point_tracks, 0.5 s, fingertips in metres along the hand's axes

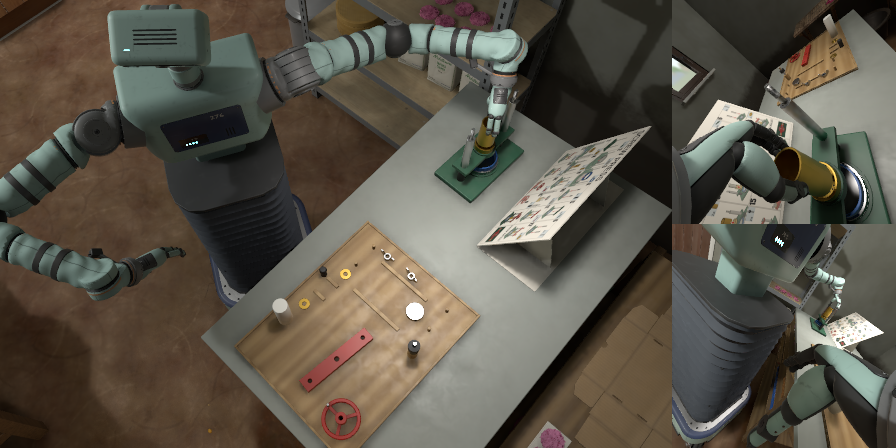R -428 94 1403, -2 21 98, 85 -51 13, 81, tips 13 -10 103, 18 89 104, 3 90 105. L 408 -264 1509, 5 44 89, 10 -89 44, 41, tips 13 -12 105, 18 -65 105, 3 -65 105. Base. Camera 1447, -6 -45 -89
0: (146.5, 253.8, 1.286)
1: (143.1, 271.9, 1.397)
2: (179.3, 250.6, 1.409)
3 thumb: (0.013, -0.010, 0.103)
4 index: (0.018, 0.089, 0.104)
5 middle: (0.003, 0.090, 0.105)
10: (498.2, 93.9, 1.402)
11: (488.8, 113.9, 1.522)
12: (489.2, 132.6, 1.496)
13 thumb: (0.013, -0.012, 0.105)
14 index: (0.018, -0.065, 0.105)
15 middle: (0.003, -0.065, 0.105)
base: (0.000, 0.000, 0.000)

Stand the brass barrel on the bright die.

0: (146.4, 253.8, 1.286)
1: (142.9, 271.9, 1.397)
2: (179.2, 250.7, 1.409)
10: (496.3, 95.9, 1.406)
11: (487.0, 117.6, 1.524)
12: (489.4, 131.9, 1.503)
13 thumb: (0.014, -0.025, 0.103)
14 index: (0.017, -0.057, 0.104)
15 middle: (0.003, -0.060, 0.104)
